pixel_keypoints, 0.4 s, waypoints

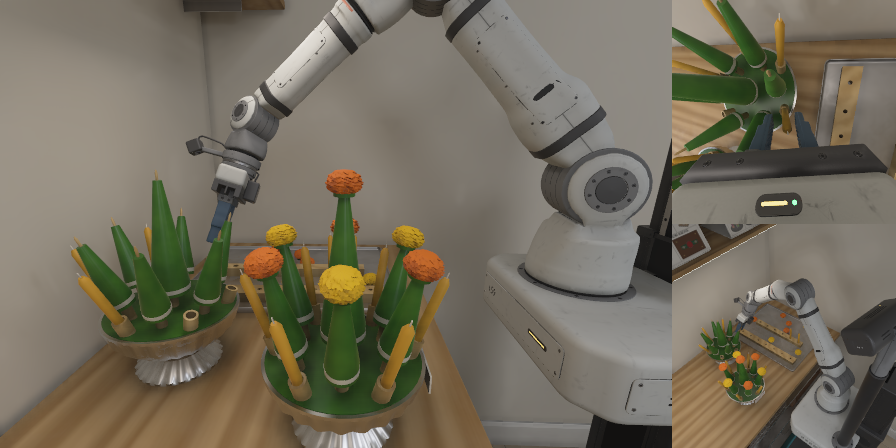R -213 23 607, -28 95 -10, -16 5 99, 30. Base. Camera 1156, 0 -96 -26

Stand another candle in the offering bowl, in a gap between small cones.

R415396534 B501500500
